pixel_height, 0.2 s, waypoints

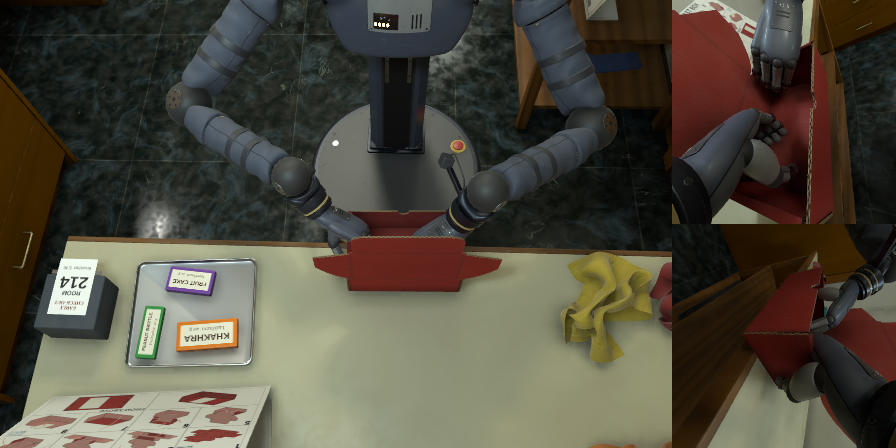R -53 1194 468, -1 77 -64, 100 -1 -3, 3, tips 12 38 123, 20 56 124, 5 57 124, -13 57 122, -28 57 109. L 98 1201 489, 0 100 0, 88 0 47, 47, tips 14 -18 124, 20 -83 125, 4 -78 125, -13 -80 122, -28 -82 109. Base. Camera 1218, -6 90 42, 100 7 0

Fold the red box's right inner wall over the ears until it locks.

R349270018503500501497t507531485i500488495m500492496r501495498l502498499 L426253042502501498503t501502500i501502501m500499501r500500499l500500500 B500500501
